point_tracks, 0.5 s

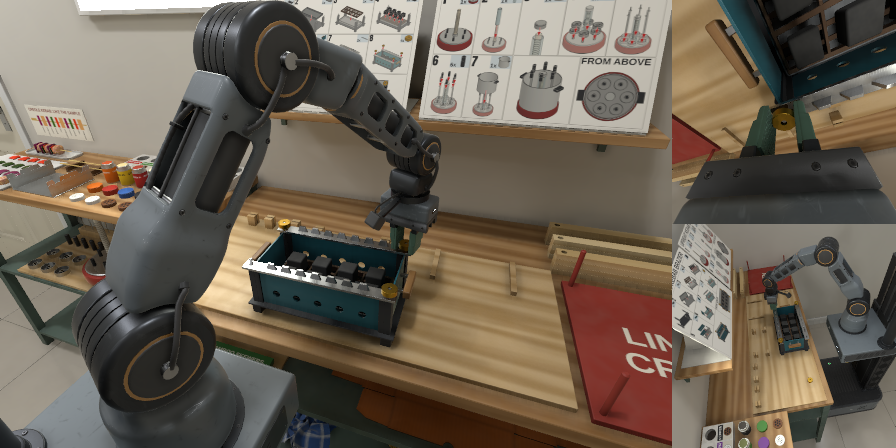R 139 37 727, 3 86 52, -83 -27 49, 25. Base. Camera 560, -3 -85 -52
0: (409.6, 186.6, 0.665)
1: (415.7, 245.0, 0.716)
2: (394.6, 238.3, 0.738)
base: (0.000, 0.000, 0.000)

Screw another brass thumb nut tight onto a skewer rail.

0: (409.6, 185.7, 0.664)
1: (420.4, 243.7, 0.716)
2: (390.2, 238.0, 0.736)
base: (0.000, 0.000, -0.001)
